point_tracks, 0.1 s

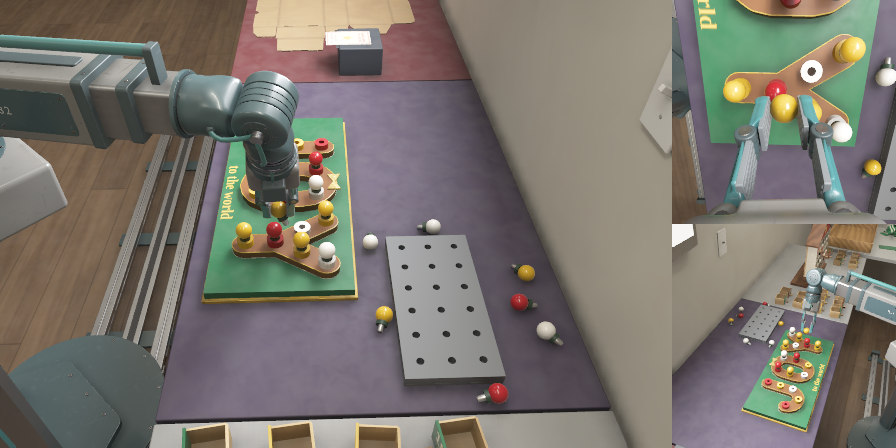R -91 -28 862, -3 47 88, 100 -6 7, 24. Base. Camera 1457, 0 -73 -69
0: (271.4, 161.4, 0.756)
1: (263.0, 206.2, 0.860)
2: (291.2, 204.5, 0.863)
base: (0.000, 0.000, 0.000)

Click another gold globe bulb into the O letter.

0: (265.0, 148.9, 0.797)
1: (257.8, 179.3, 0.910)
2: (269.9, 181.1, 0.911)
